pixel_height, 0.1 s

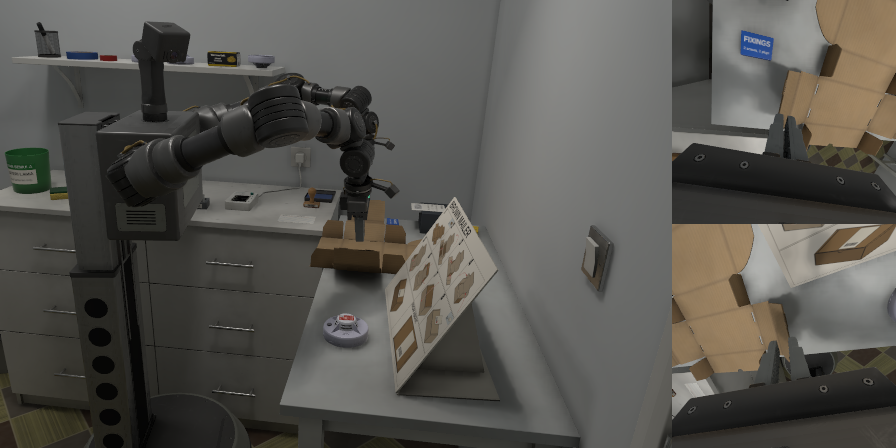R 80 476 1244, 9 98 18, -12 19 -97, 14. L 119 477 1687, 7 98 -19, -12 -18 -98, 4. Base. Camera 628, 1 34 94, 100 -4 0

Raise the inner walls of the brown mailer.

R371232153495500499516 L354187148503498485526 B500500500
